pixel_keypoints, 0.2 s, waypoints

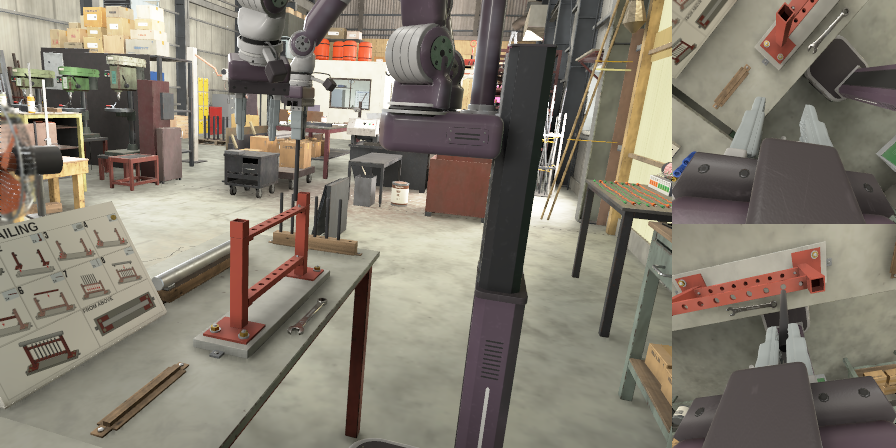R -99 -235 1294, -6 96 26, 30 -23 93, 11. L -136 -159 838, -13 82 55, 97 -1 25, 42. Base. Camera 527, 5 -97 -24

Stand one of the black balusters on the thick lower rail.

R461299501457370505461369497 L423255501 B500500500
